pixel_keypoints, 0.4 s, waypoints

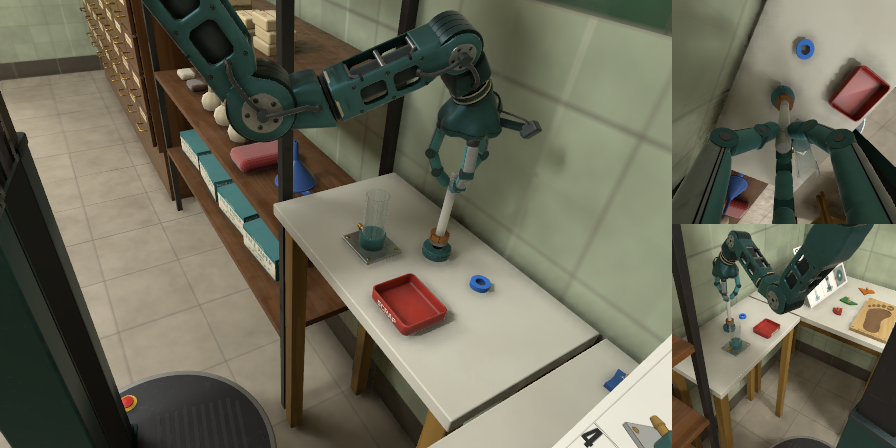R 200 -72 784, -6 80 59, -86 26 -45, 11, tips 0 -14 151, 12 7 151, -12 7 151. Base. Camera 558, 6 -80 -60

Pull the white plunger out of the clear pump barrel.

R631348511619444507610448513t500509496i489493493m511493493 B500500500
